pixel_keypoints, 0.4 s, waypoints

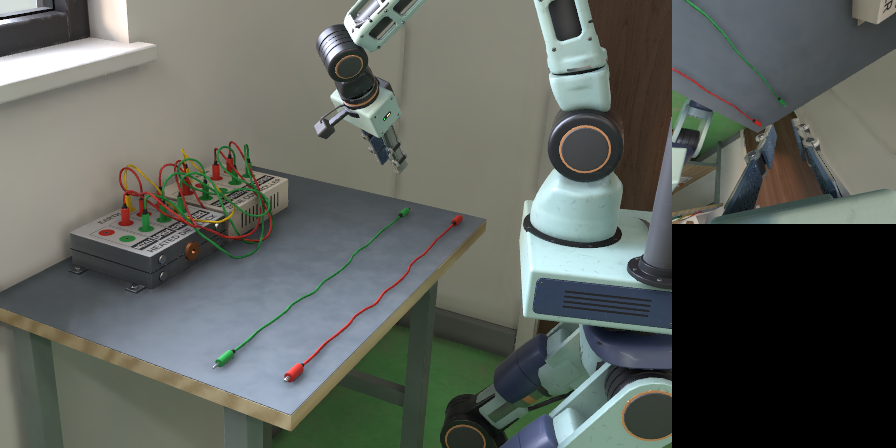R 97 -120 1511, 31 51 80, -70 -45 56, 30. Base. Camera 640, 3 -91 -40

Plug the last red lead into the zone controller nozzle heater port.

R581451516616470524592461520
